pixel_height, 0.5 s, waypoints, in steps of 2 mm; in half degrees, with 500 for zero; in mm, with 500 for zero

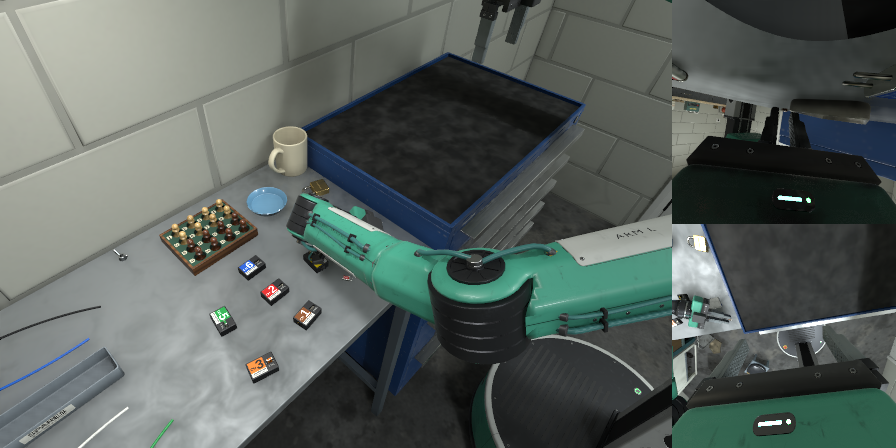R 298 303 746, 0 100 0, 70 0 72, 110. L 147 631 535, 86 50 8, -9 0 100, 16. Camera 1545, 2 72 69, 100 -3 0

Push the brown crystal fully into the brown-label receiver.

R495044621 L399250457500500500494
